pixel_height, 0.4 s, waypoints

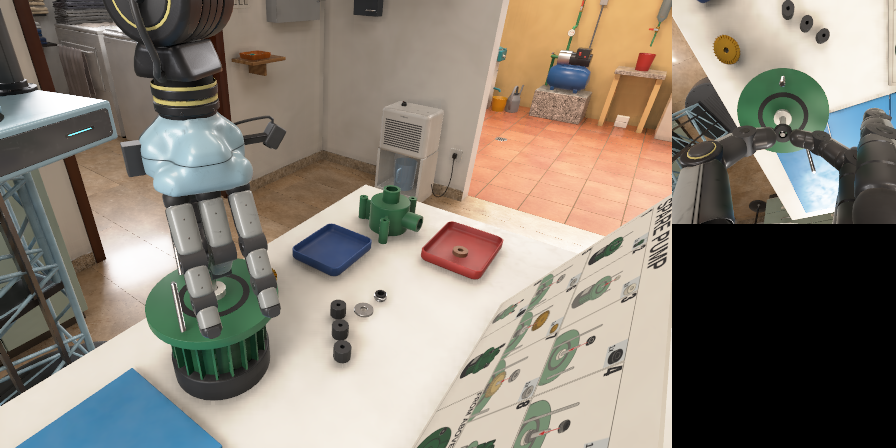R -141 291 404, -1 100 0, 52 0 -86, 15, tips 0 -22 158, 30 109 169, 0 17 160, -30 106 171. Base. Camera 467, 2 51 86, 100 -3 0

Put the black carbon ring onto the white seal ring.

R211276149500500500485t500503499i500501499m500495498r500504497 B500500500
